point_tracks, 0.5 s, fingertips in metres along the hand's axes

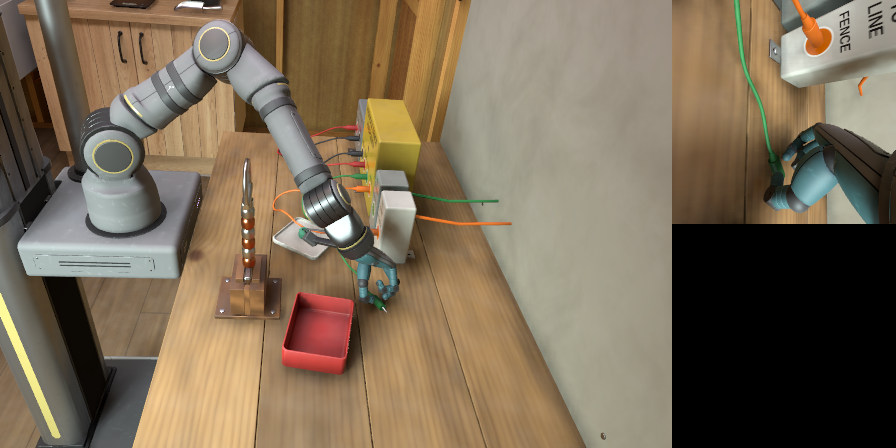R 78 141 905, 7 99 10, 83 -11 55, 10, tips 14 23 90, 15 55 91, 5 36 62. Base. Camera 644, 8 -81 -58
0: (374.8, 235.4, 0.893)
1: (372.2, 303.3, 0.896)
2: (385.2, 300.0, 0.913)
3 thumb: (0.014, 0.023, 0.090)
4 index: (0.015, 0.055, 0.091)
5 middle: (0.005, 0.036, 0.062)
base: (0.000, 0.000, 0.000)

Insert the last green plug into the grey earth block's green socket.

0: (373.9, 238.5, 0.897)
1: (373.4, 305.7, 0.903)
2: (383.0, 303.1, 0.915)
3 thumb: (0.015, 0.027, 0.090)
4 index: (0.015, 0.048, 0.091)
